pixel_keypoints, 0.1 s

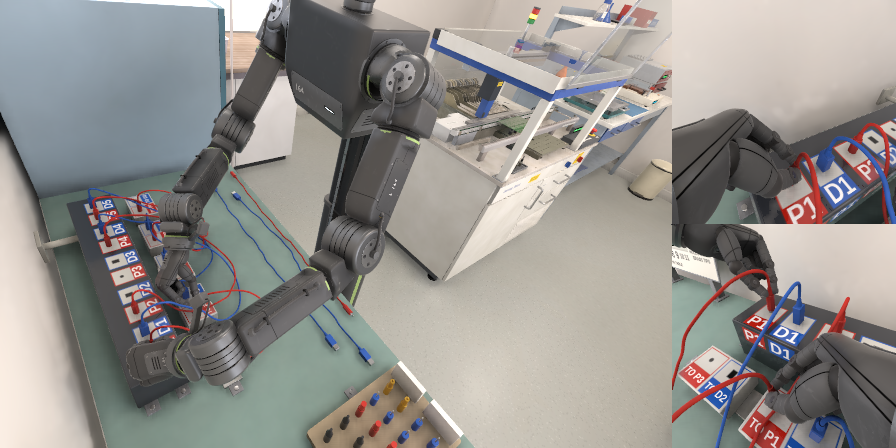R -312 167 755, 42 84 35, -62 55 -56, 0, tips 16 30 104, 18 45 106, 6 37 53, -9 36 47, -19 35 43. L -328 216 624, -42 12 90, 87 -23 43, 0, tips 14 -32 104, 19 -46 106, 6 -37 53, -9 -36 47, -19 -35 43. Base. Camera 743, 18 -75 -64

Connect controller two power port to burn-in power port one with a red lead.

R323553512359615512351624513t498515494i499486494m500500500r500500500l500500500 L311707513324679512309688509t500485494i497515494m500500501r500500500l500500501 B500500500
